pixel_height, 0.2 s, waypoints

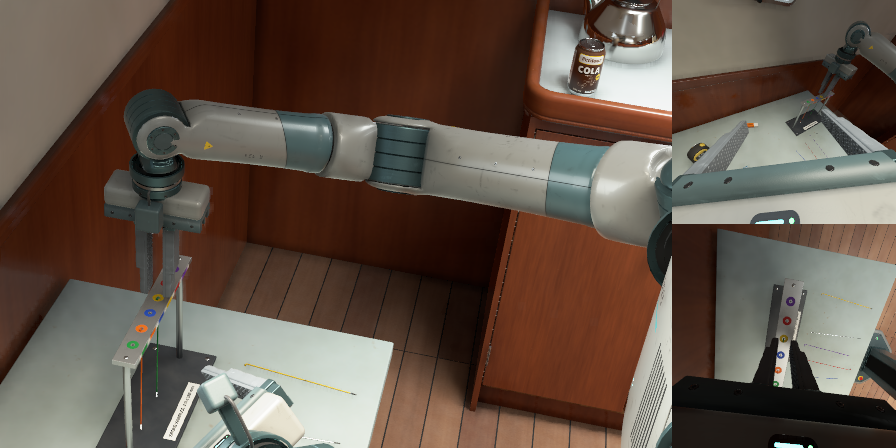R -168 985 1204, -1 100 2, 98 1 -17, 20. L -104 817 778, -50 49 71, 65 -33 69, 128. Camera 1215, 5 58 81, 100 -8 0

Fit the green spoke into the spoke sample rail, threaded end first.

R156285226498504498500 L164426399500500500500
